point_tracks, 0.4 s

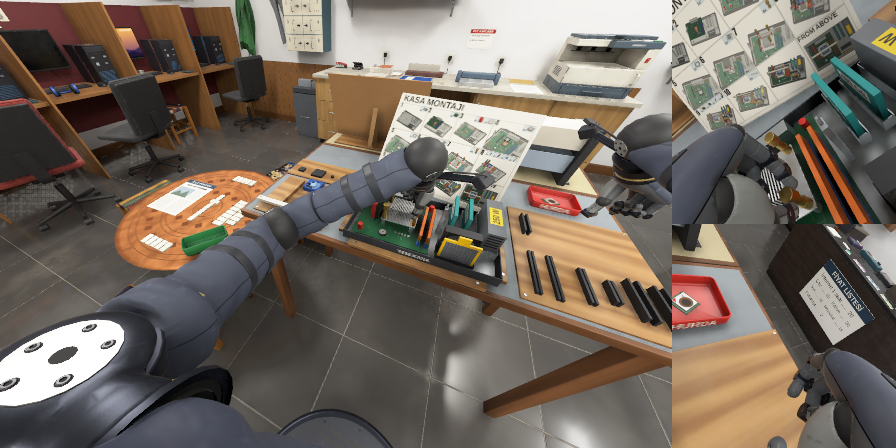R 613 -17 520, -1 73 68, 99 -9 11, 25, tips 17 19 106, 16 75 108, 6 44 74, -10 40 66, -21 39 60. L 210 -31 581, 1 72 69, -42 63 -65, 2, tips 11 -35 124, 21 -58 126, 7 -45 69, -10 -41 62, -21 -41 56. Base. Camera 1262, 0 -73 -68
0: (648.5, 169.2, 0.438)
1: (590.7, 216.4, 0.518)
2: (607.4, 214.7, 0.523)
3: (0.017, 0.019, 0.106)
4: (0.016, 0.075, 0.108)
5: (0.006, 0.044, 0.074)
6: (-0.010, 0.040, 0.066)
7: (-0.021, 0.039, 0.060)
10: (429.1, 170.3, 0.498)
11: (415.1, 213.7, 0.574)
12: (416.7, 208.7, 0.589)
13: (0.011, -0.035, 0.124)
14: (0.021, -0.058, 0.126)
15: (0.007, -0.045, 0.069)
16: (-0.010, -0.041, 0.062)
17: (-0.021, -0.041, 0.056)
base: (0.000, 0.000, 0.000)

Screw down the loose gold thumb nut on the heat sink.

0: (648.4, 169.2, 0.439)
1: (590.5, 216.4, 0.518)
2: (607.3, 214.6, 0.523)
6: (-0.010, 0.041, 0.065)
10: (429.0, 170.3, 0.499)
11: (415.1, 213.5, 0.575)
12: (416.5, 208.9, 0.588)
13: (0.005, -0.039, 0.124)
14: (0.025, -0.055, 0.126)
15: (0.007, -0.045, 0.068)
16: (-0.010, -0.041, 0.063)
17: (-0.022, -0.041, 0.055)
